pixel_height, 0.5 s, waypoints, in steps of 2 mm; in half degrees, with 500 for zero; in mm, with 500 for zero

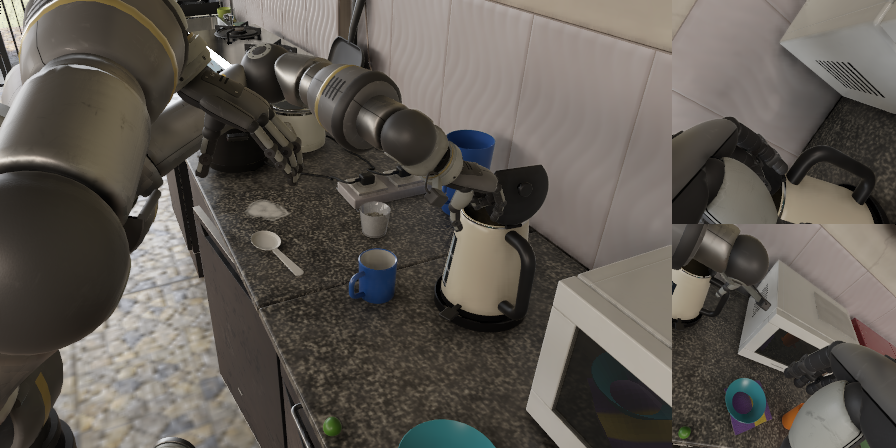R -97 275 550, 0 100 0, 100 0 -1, 81, tips 13 -10 103, 18 89 104, 3 90 105, -11 90 102, -24 88 86. L 212 455 734, 13 97 20, -96 17 -22, 29, tips 13 -10 104, 13 -69 105, 6 -36 62, -8 -34 55, -18 -32 50. Camera 1563, 0 53 85, 100 1 0

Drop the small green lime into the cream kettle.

R247168644 L390319501487520511501t500500500i500500500m500499500r500500500l500500500
